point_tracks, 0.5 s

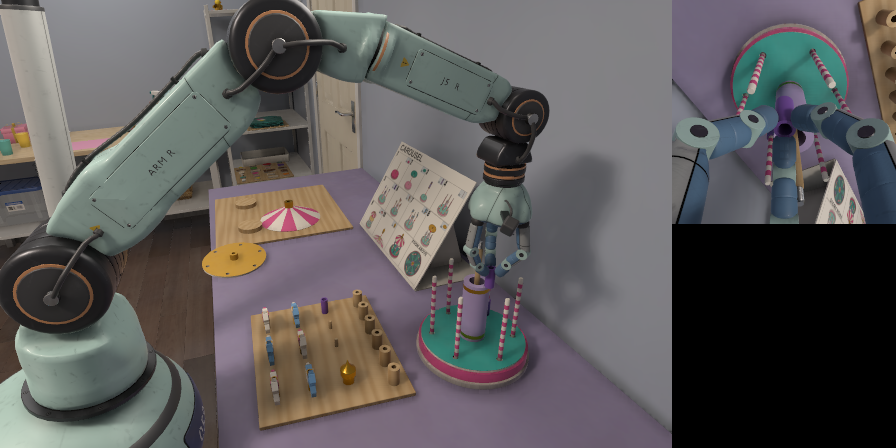R 261 70 721, 4 91 42, -75 -25 61, 13, tips 0 -14 147, 12 7 147, -13 8 147. Base. Camera 616, -5 -90 -42
0: (499.7, 197.9, 0.670)
1: (500.7, 267.8, 0.711)
2: (481.7, 261.8, 0.731)
3: (0.000, -0.014, 0.147)
4: (0.012, 0.007, 0.147)
5: (-0.013, 0.008, 0.147)
base: (0.000, 0.000, 0.000)

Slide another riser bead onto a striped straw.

0: (520.6, 204.2, 0.667)
1: (519.8, 273.7, 0.708)
2: (502.7, 268.4, 0.726)
3: (0.000, -0.012, 0.146)
4: (0.011, 0.006, 0.146)
5: (-0.011, 0.007, 0.146)
